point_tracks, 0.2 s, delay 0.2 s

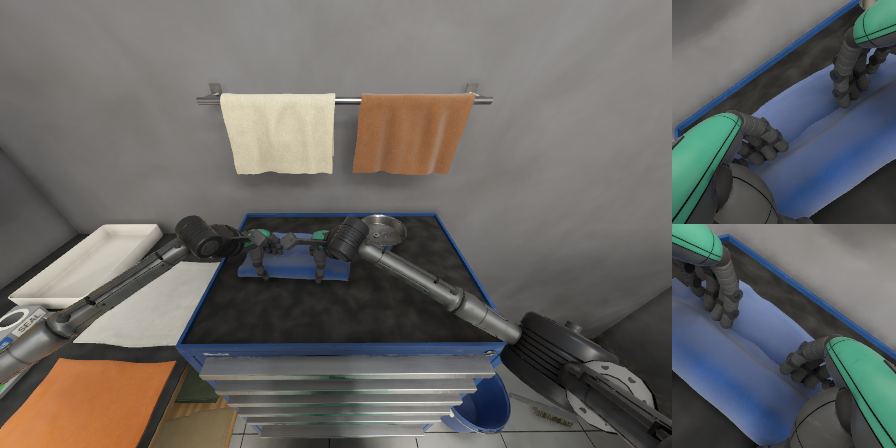R -51 105 589, -21 76 62, -19 -65 73, 74, tips 15 2 125, 21 91 125, 4 91 125, -12 91 122, -28 93 108. L -169 102 590, 21 76 61, -18 65 -74, 67, tips 15 -6 125, 21 -89 125, 4 -89 125, -13 -90 122, -27 -89 109. Base. Head 0 36. Camera 578, 0 -79 -61
0: (323.4, 229.3, 0.514)
1: (317.7, 277.9, 0.554)
2: (313.4, 249.9, 0.623)
3: (0.015, 0.002, 0.125)
4: (0.021, 0.091, 0.125)
5: (0.004, 0.091, 0.125)
6: (-0.012, 0.091, 0.122)
7: (-0.028, 0.093, 0.108)
10: (251.0, 227.7, 0.517)
11: (264.0, 275.3, 0.558)
12: (277.1, 249.6, 0.623)
13: (0.015, -0.006, 0.125)
14: (0.021, -0.089, 0.125)
15: (0.004, -0.089, 0.125)
16: (-0.013, -0.090, 0.122)
17: (-0.027, -0.089, 0.109)
base: (0.000, 0.000, 0.000)
head: (-0.001, 0.629)

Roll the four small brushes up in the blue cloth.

0: (323.6, 231.8, 0.518)
1: (317.8, 279.1, 0.560)
2: (313.6, 252.3, 0.626)
3: (0.015, 0.007, 0.125)
4: (0.021, 0.088, 0.125)
5: (0.004, 0.089, 0.125)
6: (-0.012, 0.086, 0.122)
7: (-0.028, 0.088, 0.109)
10: (251.6, 230.5, 0.521)
11: (264.2, 278.0, 0.561)
12: (277.5, 251.5, 0.628)
13: (0.015, -0.005, 0.124)
17: (-0.028, -0.091, 0.108)
head: (-0.003, 0.629)
